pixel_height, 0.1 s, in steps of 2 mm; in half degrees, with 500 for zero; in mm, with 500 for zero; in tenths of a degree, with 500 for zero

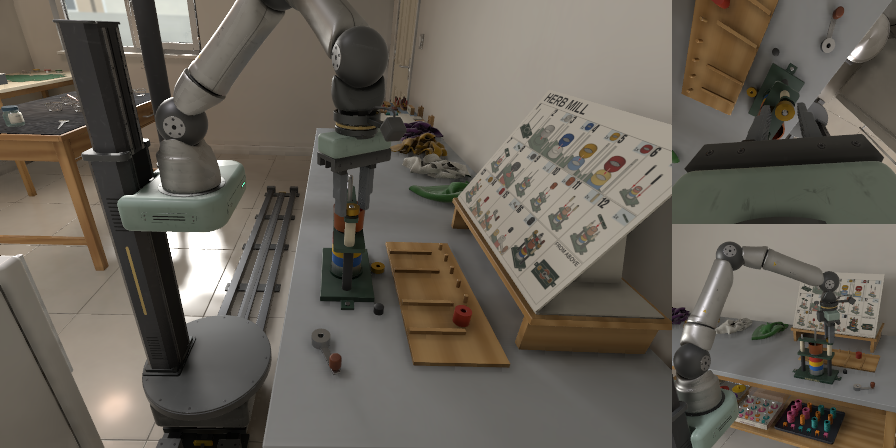R 35 256 551, 0 100 0, -81 0 -58, 38. Base. Camera 1240, 1 47 88, 100 -3 0

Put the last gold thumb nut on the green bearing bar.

R353188506499490499500
